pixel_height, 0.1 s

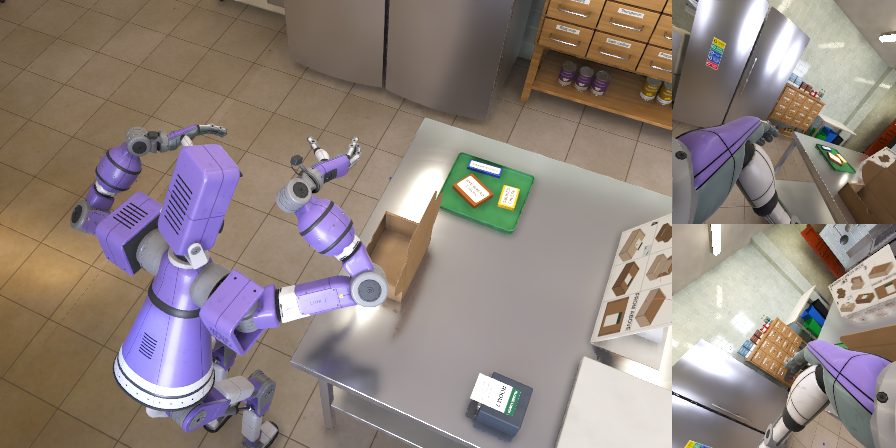R -44 1272 1134, -6 16 98, 99 14 4, 96, tips 15 -12 123, 21 106 124, 4 106 125, -13 107 122. L -416 1493 1308, 82 44 -35, -41 4 -91, 96, tips 15 26 115, 21 -120 116, 4 -121 117, -13 -121 113. Base. Camera 1753, -2 82 57, 100 3 0

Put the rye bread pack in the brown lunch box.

R333141481500500500500 L213149261500500500500t500500500i500501500m500500500r500500500 B559524437
